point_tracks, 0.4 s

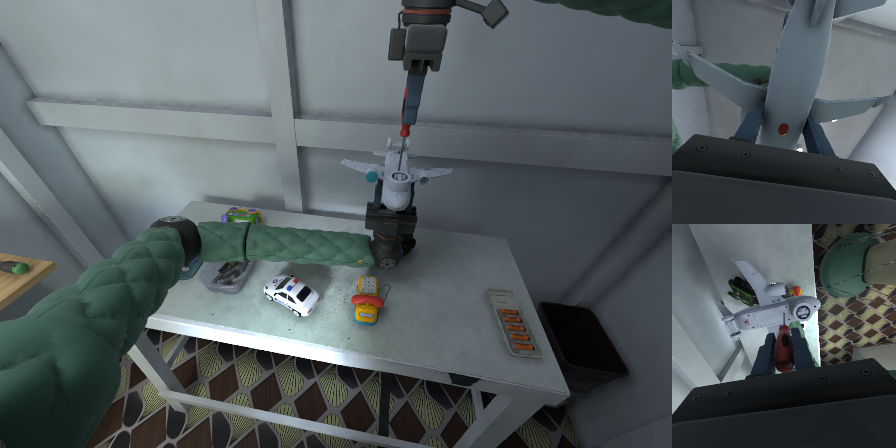R 121 -183 450, 0 76 66, -16 65 -75, 22. L 124 -88 560, -1 -77 -64, -99 -10 13, 51. Base. Head 9 39. Camera 684, 0 -77 -64
0: (424.0, 22.3, 0.371)
1: (407.9, 108.1, 0.465)
2: (409.1, 116.7, 0.434)
10: (388.1, 224.8, 0.637)
11: (377.6, 178.9, 0.564)
12: (412.7, 181.7, 0.555)
base: (0.000, 0.000, 0.000)
head: (0.164, 0.681)

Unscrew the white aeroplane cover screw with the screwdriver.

0: (422.8, 24.5, 0.374)
1: (402.8, 112.0, 0.458)
2: (413.0, 115.0, 0.447)
10: (388.1, 224.2, 0.635)
11: (380.1, 178.2, 0.562)
12: (410.4, 180.5, 0.554)
